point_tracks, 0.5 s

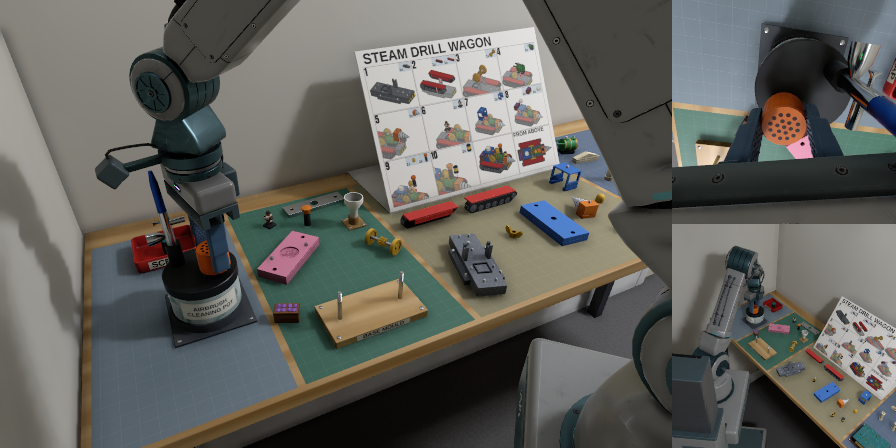R -162 38 606, 2 83 55, -61 -43 67, 39. Base. Camera 1267, -3 -84 -55
0: (193.9, 169.7, 0.539)
1: (221.2, 263.0, 0.586)
2: (201.9, 241.8, 0.625)
base: (0.000, 0.000, 0.000)

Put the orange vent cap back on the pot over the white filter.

0: (194.2, 173.5, 0.542)
1: (208.6, 259.9, 0.600)
2: (214.5, 250.7, 0.617)
